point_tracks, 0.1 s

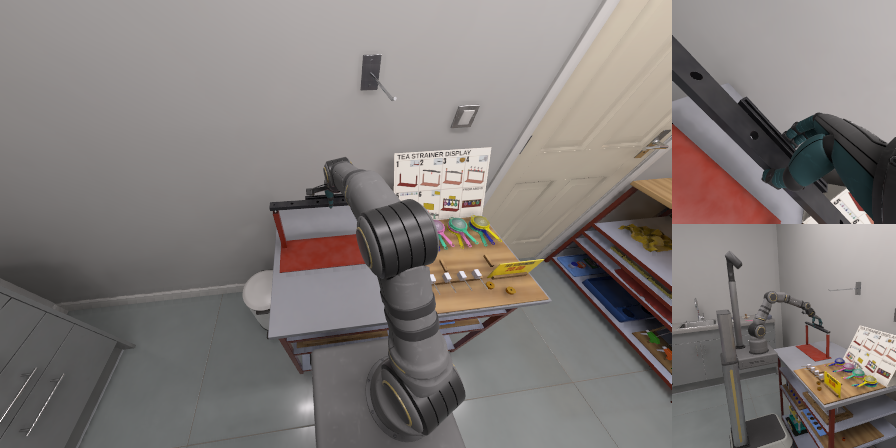R -20 -81 769, 0 67 74, -13 -73 67, 34, tips 13 15 104, 18 62 105, 3 62 106. Base. Head -8 47. Camera 1553, 0 -68 -73
0: (328.4, 169.9, 0.680)
1: (330.0, 204.9, 0.751)
2: (328.1, 194.4, 0.787)
3: (0.013, 0.015, 0.104)
4: (0.018, 0.062, 0.105)
5: (0.003, 0.062, 0.106)
base: (0.000, 0.000, 0.000)
head: (-0.139, 0.821)

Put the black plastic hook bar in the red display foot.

0: (328.7, 170.6, 0.681)
1: (330.0, 204.0, 0.757)
2: (328.7, 196.3, 0.784)
3: (0.013, 0.041, 0.097)
4: (0.018, 0.047, 0.101)
5: (0.003, 0.052, 0.103)
